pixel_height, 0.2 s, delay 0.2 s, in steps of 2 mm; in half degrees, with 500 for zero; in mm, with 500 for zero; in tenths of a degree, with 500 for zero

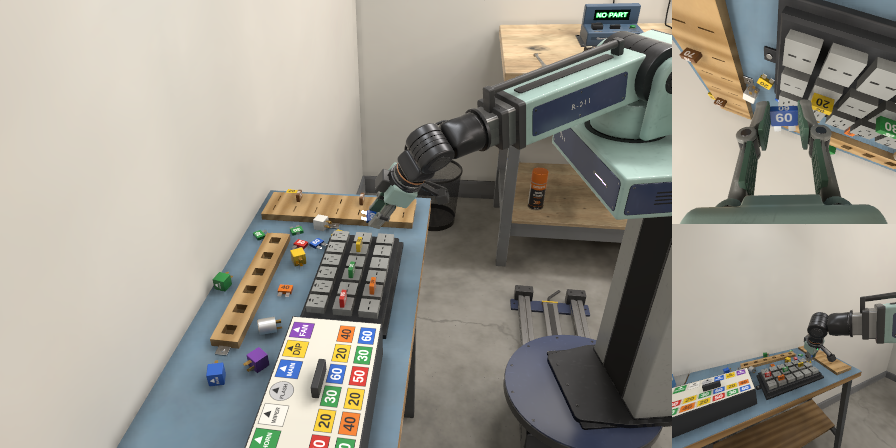R 47 657 1039, -43 83 35, -7 36 -93, 28. Base. Camera 1588, -3 54 84, 100 6 0

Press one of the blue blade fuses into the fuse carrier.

R370219468569433495472 B500500500
